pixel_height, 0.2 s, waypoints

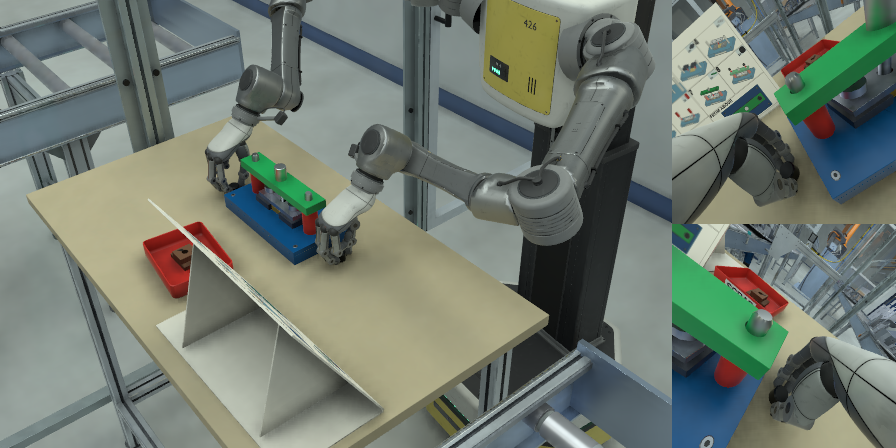R -285 967 1480, 0 100 0, -80 0 -60, 20, tips 15 30 135, 26 66 136, 7 66 136, -11 43 71. L -47 968 1221, 0 100 0, 80 0 60, 19, tips 15 -29 134, 26 -65 136, 6 -64 136, -11 -44 71. Base. Camera 986, -3 59 81, 100 5 0

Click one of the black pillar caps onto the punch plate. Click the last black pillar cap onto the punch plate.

R232184019500500500484t502516495i498494497m499495497r500500498 L337251018500500500484t501488496i499504498m500505497r500500498 B500500500
